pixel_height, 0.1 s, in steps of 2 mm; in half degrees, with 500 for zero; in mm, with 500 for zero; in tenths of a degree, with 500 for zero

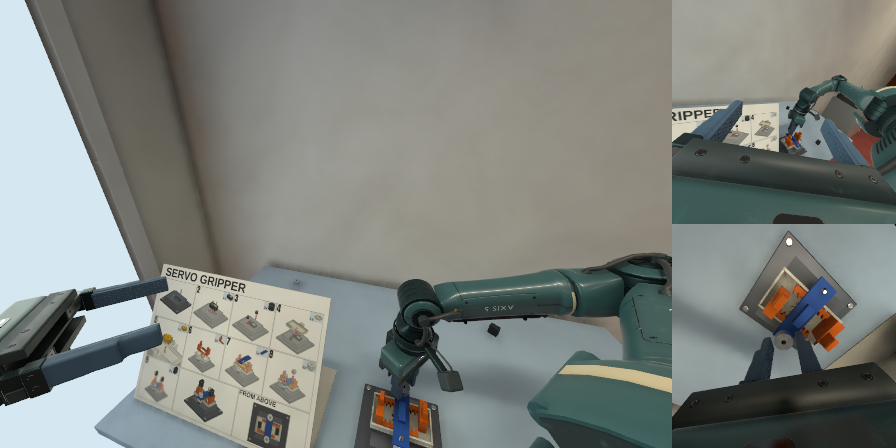R 136 473 292, 0 100 0, -81 0 -58, 31. L -220 196 209, 83 7 55, 55 -12 -82, 110. Base. Camera 1360, 0 39 92, 100 0 0

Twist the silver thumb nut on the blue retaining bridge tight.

R403383444500499500500 L152306582 B500500500
